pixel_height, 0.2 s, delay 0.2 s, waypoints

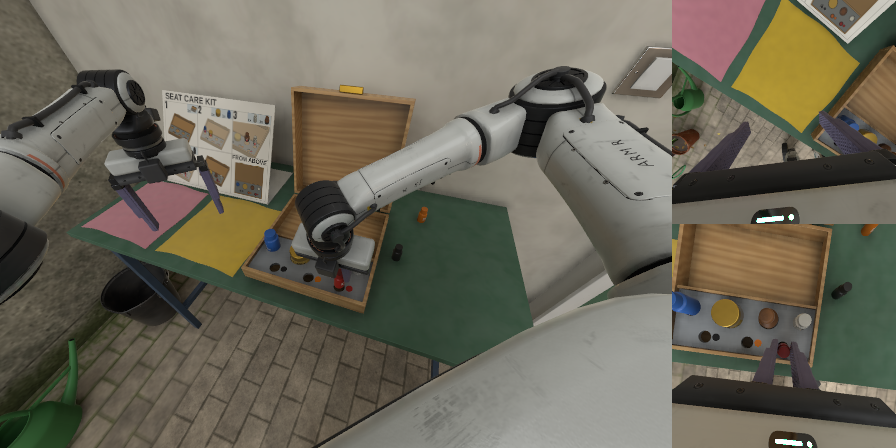R 9 457 289, 9 96 26, 95 0 -32, 22. L -340 387 400, 0 100 0, 91 0 41, 128. Base. Head -24 46. Camera 536, 0 72 69, 100 0 0

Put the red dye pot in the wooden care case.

R339273075501500500494 L187214149 B500500500 E502500
